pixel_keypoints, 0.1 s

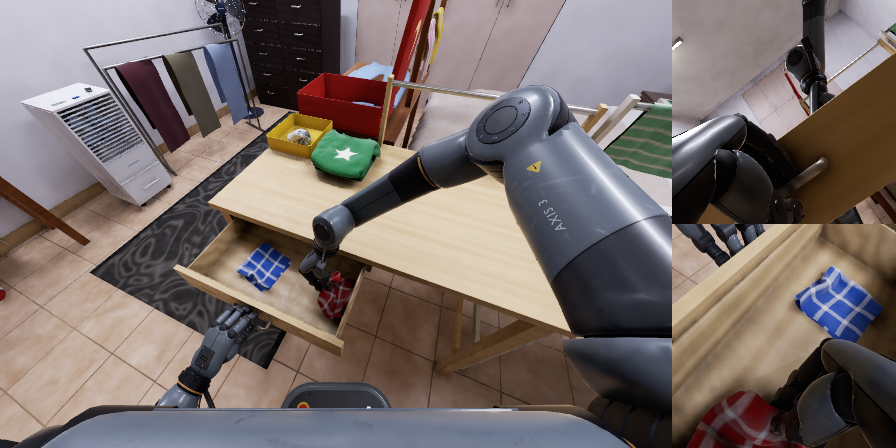R -36 176 645, 35 81 47, -85 6 53, 0, tips 14 38 124, 24 51 125, 6 53 126, -13 48 121. L -219 250 585, 36 -20 91, -23 93 29, 22, tips 17 -27 124, 25 -66 125, 6 -66 125, -14 -66 121. Base. Head 0 50. Camera 1310, 0 -64 -77

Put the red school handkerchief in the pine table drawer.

R466545508486592510481591510t507536482i498478489m500486492r500501500 L374696500413657502415633498t500500500i500500500m500499500r500500500
